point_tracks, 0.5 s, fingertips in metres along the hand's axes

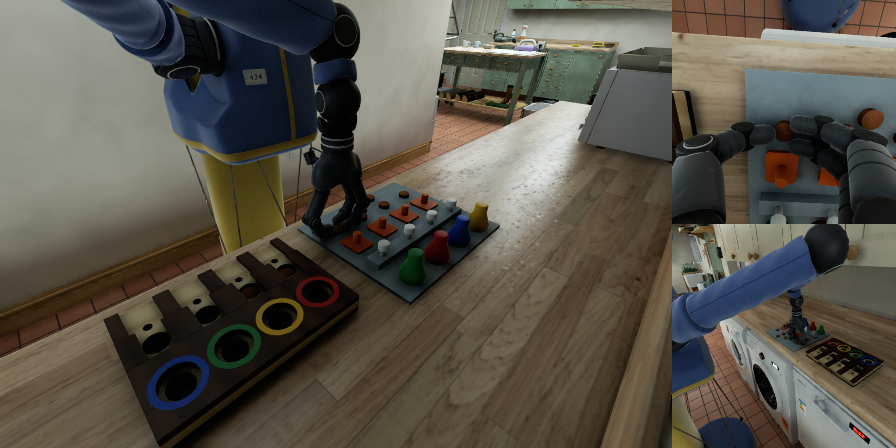R 0 11 690, -1 84 55, 72 -37 58, 15, tips 0 -21 159, 15 16 160, -15 17 160. Camera 1310, 1 -84 -54
0: (335.8, 176.7, 0.625)
1: (329.0, 231.5, 0.680)
2: (341.0, 225.2, 0.701)
3 thumb: (0.000, -0.021, 0.159)
4 index: (0.015, 0.016, 0.160)
5 middle: (-0.015, 0.017, 0.160)

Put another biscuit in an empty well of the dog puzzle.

0: (328.4, 165.7, 0.593)
1: (324.6, 222.7, 0.653)
2: (331.9, 219.1, 0.664)
3 thumb: (0.000, -0.014, 0.154)
4 index: (0.015, 0.010, 0.157)
5 middle: (-0.015, 0.012, 0.157)
